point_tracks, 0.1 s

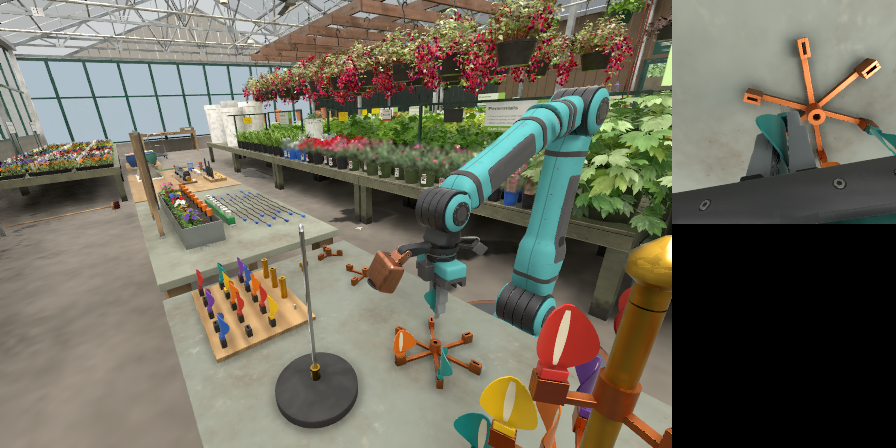R 227 183 682, 6 95 31, 31 28 -91, 9. Base. Camera 509, -5 -94 -35
0: (439.2, 255.7, 0.645)
1: (432.8, 301.5, 0.696)
2: (440.8, 308.2, 0.669)
base: (0.000, 0.000, 0.000)

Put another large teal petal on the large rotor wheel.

0: (465.4, 260.6, 0.635)
1: (458.6, 308.0, 0.681)
2: (465.0, 312.8, 0.663)
